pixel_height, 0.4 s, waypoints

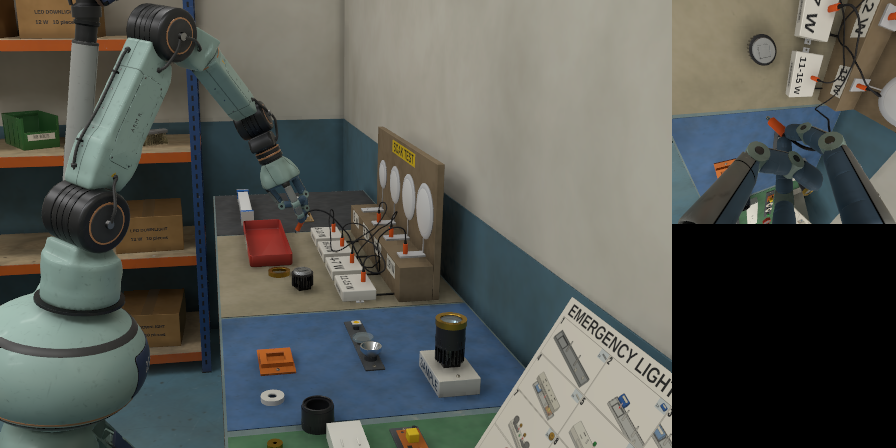R -88 461 1688, 42 91 -3, 88 -41 -23, 17, tips 0 29 103, 8 5 146, -9 6 146. Base. Camera 673, 0 27 96, 100 0 0

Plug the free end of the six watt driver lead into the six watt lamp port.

R307190274493497454485t500500500i492500496m508499497 B500500500
